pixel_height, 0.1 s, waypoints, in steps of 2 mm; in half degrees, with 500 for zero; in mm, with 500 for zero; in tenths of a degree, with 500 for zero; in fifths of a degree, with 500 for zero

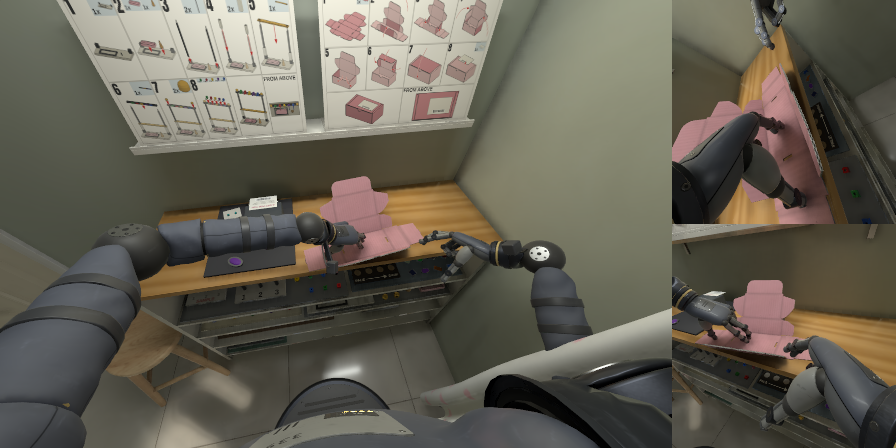R 272 532 338, -65 75 -10, -24 -8 97, 96, tips 15 -12 123, 24 106 124, 6 107 125, -10 40 66, -22 39 60. L 26 587 404, -6 98 20, -92 3 -40, 96, tips 13 13 122, 23 -105 125, 6 -106 126, -10 -40 66, -21 -39 60. Base. Head -9 49. Camera 1421, 0 75 66, 100 0 0

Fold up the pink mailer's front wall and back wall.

R426249436492526523500t500500499i500500500m500500500r500500500l500500500 L343252412502499499492t507496501i501498499m501503500r500501500l501500500 B500500501 E501500
